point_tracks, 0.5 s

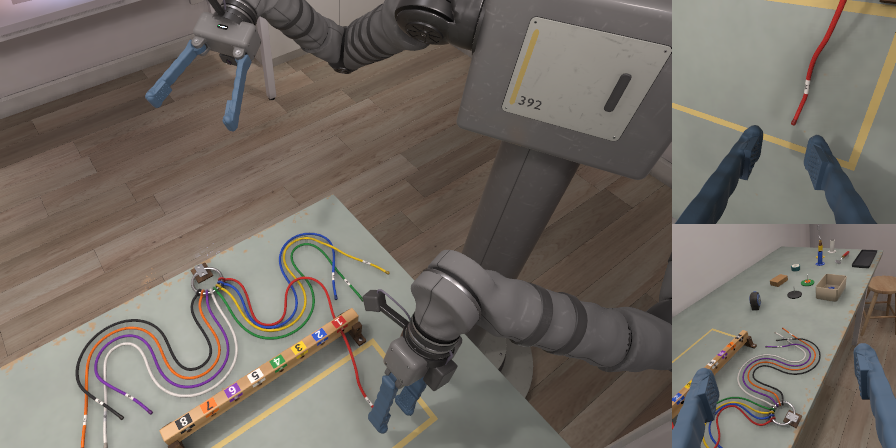R -228 -182 766, -36 91 -22, -93 -31 21, 124. L 84 276 715, -22 79 58, 77 -22 60, 40. Camera 802, 0 -62 -78
0: (221.9, 45.5, 0.792)
1: (231.2, 120.6, 0.751)
2: (152.4, 96.5, 0.781)
10: (417.6, 358.8, 0.646)
11: (405.8, 400.5, 0.733)
12: (377.2, 418.8, 0.697)

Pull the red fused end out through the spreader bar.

0: (221.9, 45.5, 0.792)
1: (231.2, 120.7, 0.751)
2: (152.5, 96.5, 0.781)
10: (415.6, 329.6, 0.622)
11: (403.9, 376.2, 0.710)
12: (374.2, 394.0, 0.674)
